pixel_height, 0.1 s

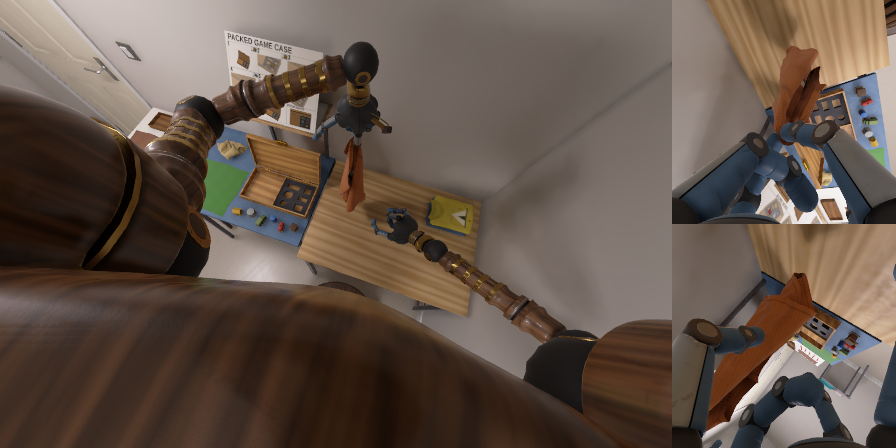R 210 927 397, -52 49 70, -80 0 -60, 70, tips 0 -44 179, 140 0 161, 0 45 179, 26 0 113. L 70 621 567, 5 98 17, 4 16 -99, 1, tips 0 7 177, -26 0 114, 1 -13 179, -140 0 160. Base. Head 18 69. Camera 1232, 0 93 36, 100 0 0

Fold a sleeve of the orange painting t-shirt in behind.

R381214304500500500501t500500500i500500500m500500500r500500501 L355136611500491499499t500495497i500500500m499508496r500500500 B500500500
